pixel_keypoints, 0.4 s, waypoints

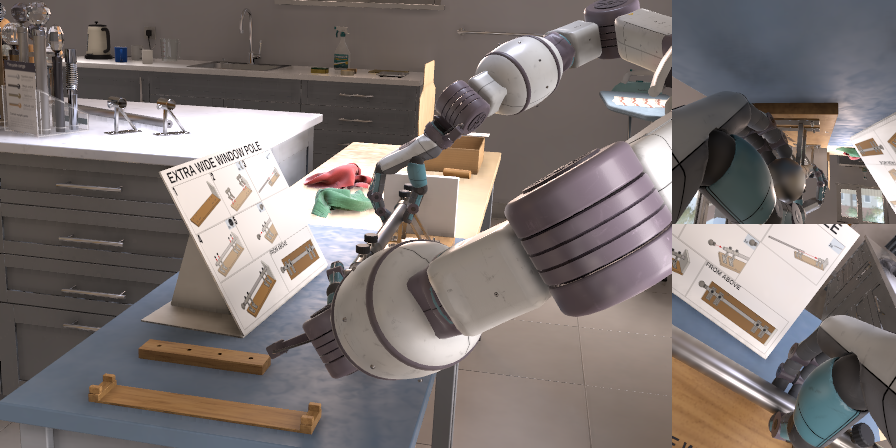R 126 -21 1740, -3 97 26, -97 -9 21, 22, tips 20 38 153, 34 80 155, 9 80 154. L 21 97 1315, -13 -59 80, -49 -66 -57, 54, tips 22 -22 153, 33 -96 154, 9 -96 154. Base. Camera 533, 3 -97 -26

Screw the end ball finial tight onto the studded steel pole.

R563396500567482501553480499t499524491i499491498m499486495 L538637489493582506533597494t500501500i500500500m500500500 B500500500
